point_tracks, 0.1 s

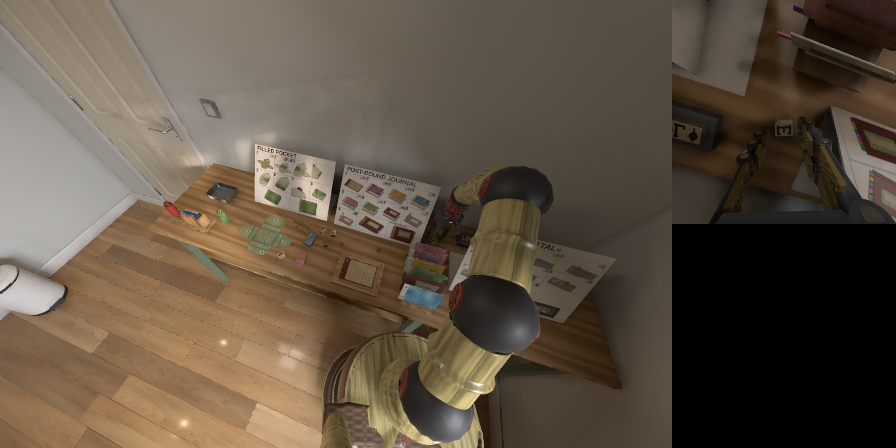R 464 60 1045, 0 59 81, -100 3 -3, 45. Base. Camera 928, 0 -58 -81
0: (444.9, 220.6, 0.947)
1: (441.4, 235.7, 1.045)
2: (427.7, 236.2, 1.044)
base: (0.000, 0.000, 0.000)

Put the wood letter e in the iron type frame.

0: (444.2, 221.6, 0.953)
1: (440.8, 236.5, 1.051)
2: (427.2, 236.9, 1.050)
